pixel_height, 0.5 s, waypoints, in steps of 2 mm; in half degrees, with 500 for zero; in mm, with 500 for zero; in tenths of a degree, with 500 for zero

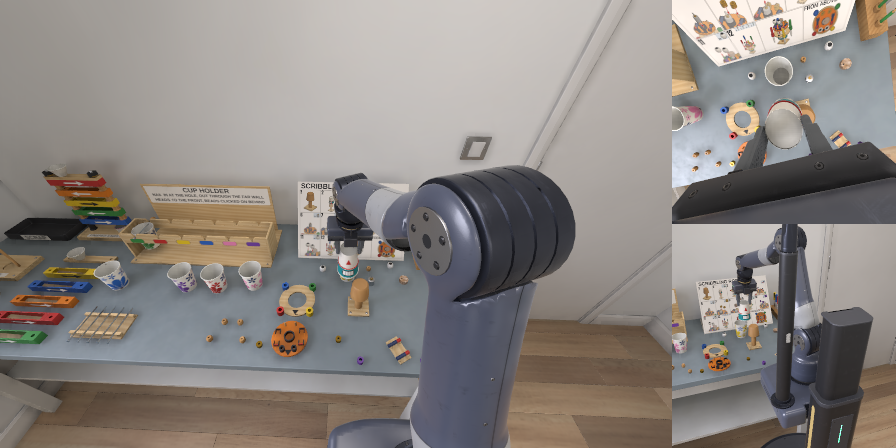R 36 511 497, 1 98 21, 100 -1 1, 49. Base. Camera 1528, 0 65 76, 100 0 0

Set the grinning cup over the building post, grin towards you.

R362260496500500499499 B500500500
